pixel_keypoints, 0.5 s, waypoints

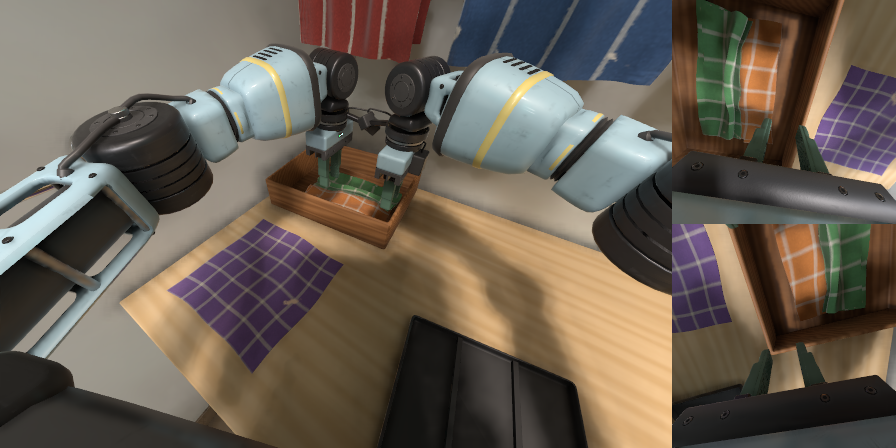R 113 -55 497, -3 69 72, 51 -61 60, 35. L -15 -111 559, -3 71 70, -52 59 -62, 35. Base. Head 12 45. Camera 445, 0 -71 -71

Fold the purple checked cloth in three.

R566379498548470499558449499 L494351498486436499499420499 B471427560 E500500
